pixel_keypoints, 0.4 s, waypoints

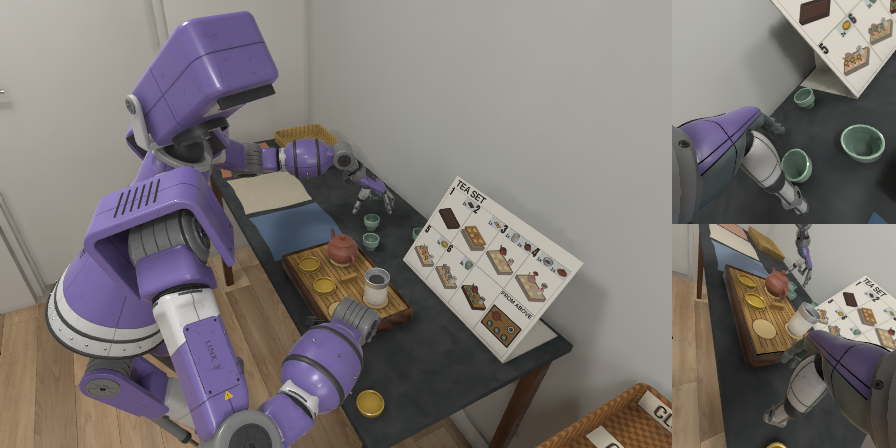R 45 272 983, -3 81 58, 31 -54 78, 74, tips 15 2 124, 24 91 125, 6 91 125, -10 40 66. L 120 -45 1443, -4 81 58, -99 4 -11, 96, tips 15 12 123, 24 -105 125, 6 -106 125, -10 -40 66. Base. Camera 1636, 3 -81 -59

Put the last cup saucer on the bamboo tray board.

R538674431524756436541705436t500500500i500500500m500500500r500500499 L538431500518479500552477500t500500501i500499500m500500500r500500500 B500500500
